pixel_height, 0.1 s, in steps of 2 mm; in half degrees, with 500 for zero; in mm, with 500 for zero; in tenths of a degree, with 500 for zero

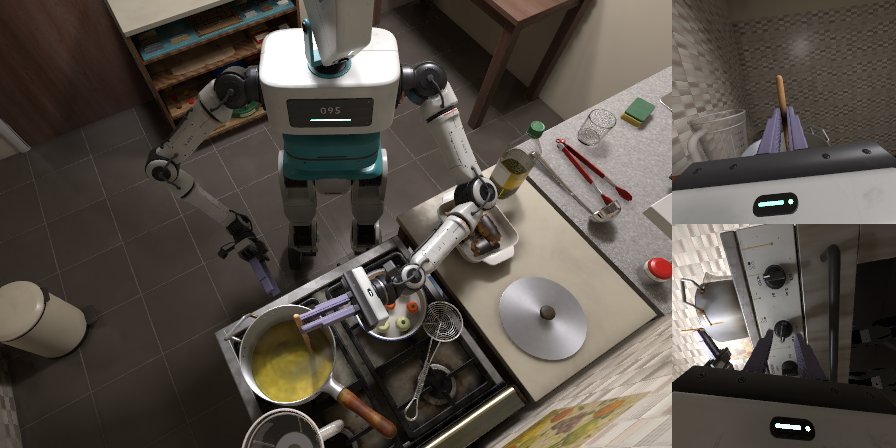R -203 1184 425, 50 0 -86, 25 96 15, 40. L -74 848 232, -89 -15 -43, -43 0 90, 11. Base. Camera 1978, -1 88 48, 100 1 0

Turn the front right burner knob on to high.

R271289397 L289315565500506500489
